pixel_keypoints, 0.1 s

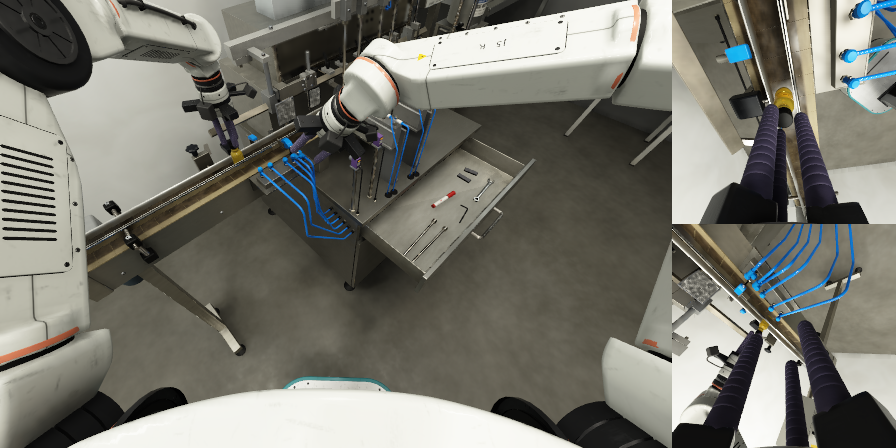R -62 -169 607, -51 17 84, 65 72 25, 50. L -293 -234 767, 0 57 82, 70 59 -41, 24. Camera 1512, 0 -57 -82

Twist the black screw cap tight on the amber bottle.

R499346501 L380314500399379503392370498
